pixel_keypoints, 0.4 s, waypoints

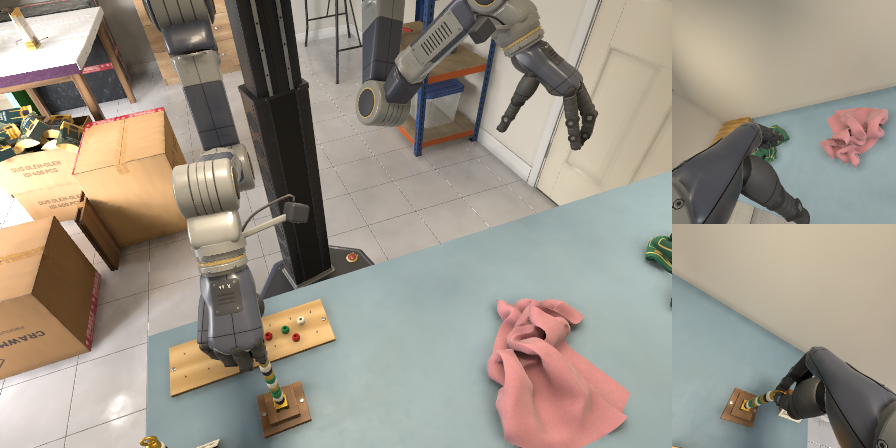R -105 179 538, 8 72 69, 17 67 -72, 0, tips 15 40 124, 17 50 125, 7 44 66, -10 41 60, -22 41 54. L 334 -150 647, 8 78 62, -77 -34 54, 96, tips 15 12 123, 21 -106 124, 4 -106 125, -13 -107 122, -28 -104 102. Base. Camera 1485, -8 -72 -69

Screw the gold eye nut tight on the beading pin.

R402619500430684499418704502t502511496i502491497m500500497r500501498l500501498 L719250500665352500739375500 B500500500
